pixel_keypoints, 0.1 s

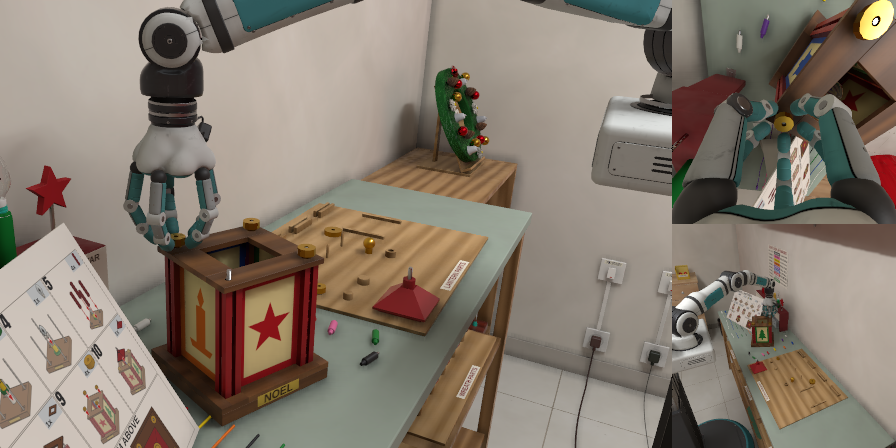R -213 13 860, -6 94 34, 42 33 -84, 36, tips 0 -26 147, 25 -8 147, 15 21 146, -15 21 146, -25 -8 147. Base. Camera 526, 6 -94 -34

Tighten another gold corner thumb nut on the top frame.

R338382501326505494355522508t500500500i500500500m500500500r501499500l500500500 B500500500
